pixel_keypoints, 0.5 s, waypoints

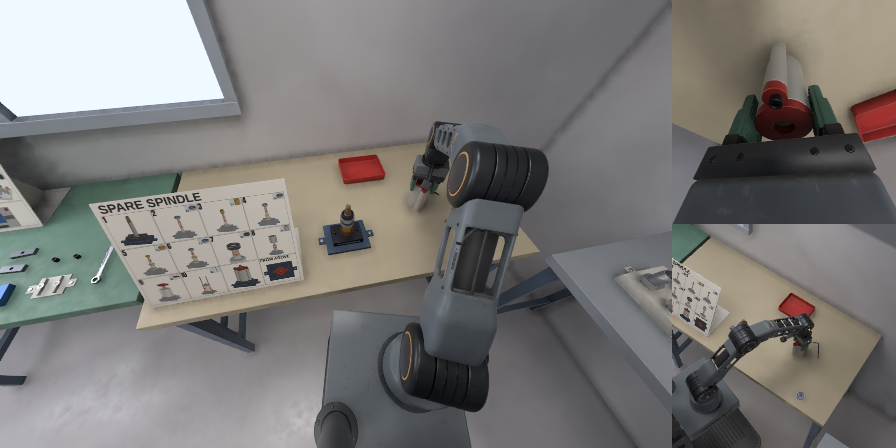R 294 -128 762, 0 59 81, -98 -18 13, 56. Base. Head 5 54. Camera 633, 0 -58 -81

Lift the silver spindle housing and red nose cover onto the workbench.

R597401507598447504571441508 B500500500
